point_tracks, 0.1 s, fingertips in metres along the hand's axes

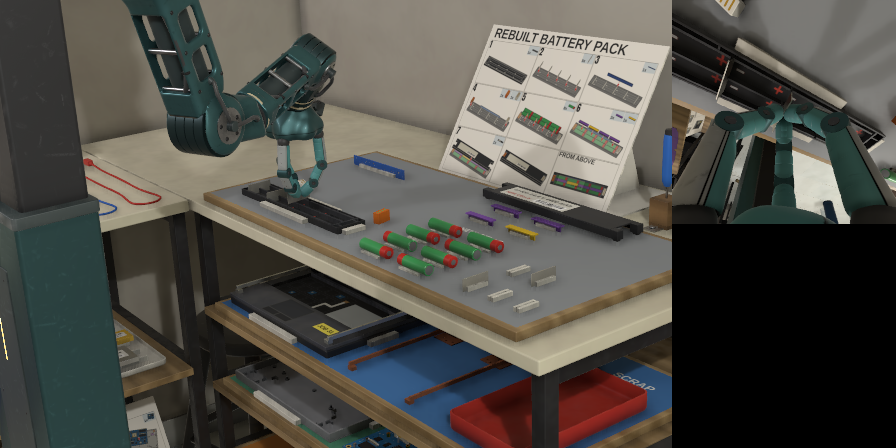R -64 -61 1886, 7 95 32, 56 23 -80, 2, tips 0 -10 152, 7 4 152, -9 5 150. Base. Camera 594, -6 -95 -32
0: (292.4, 119.2, 1.848)
1: (294.5, 186.2, 1.895)
2: (301.5, 188.8, 1.877)
3 thumb: (0.000, -0.010, 0.152)
4 index: (0.007, 0.004, 0.152)
5 middle: (-0.009, 0.005, 0.150)
base: (0.000, 0.000, 0.000)

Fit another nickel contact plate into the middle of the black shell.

0: (292.5, 119.6, 1.848)
1: (295.0, 186.7, 1.894)
2: (301.2, 189.1, 1.878)
3 thumb: (0.000, -0.005, 0.150)
4 index: (0.005, 0.001, 0.150)
5 middle: (-0.009, 0.003, 0.150)
